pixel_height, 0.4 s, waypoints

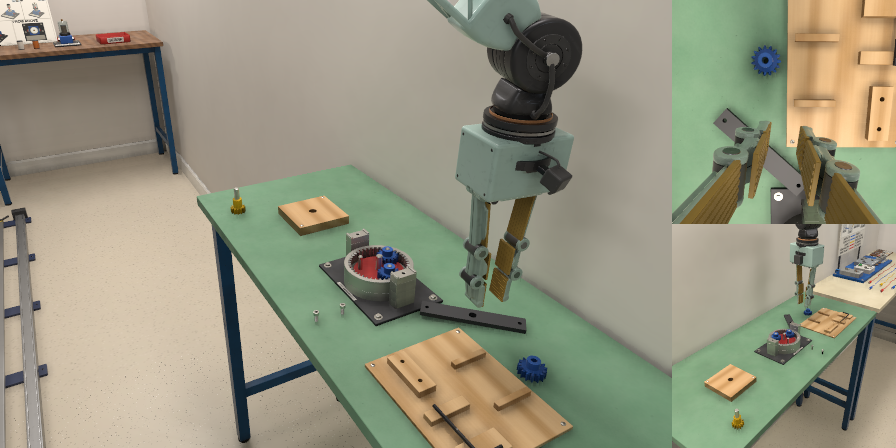R 227 461 668, -2 100 1, -93 -1 -36, 31. Base. Camera 575, 0 47 88, 100 0 0

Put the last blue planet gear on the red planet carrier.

R541328084499500498503 B500500500
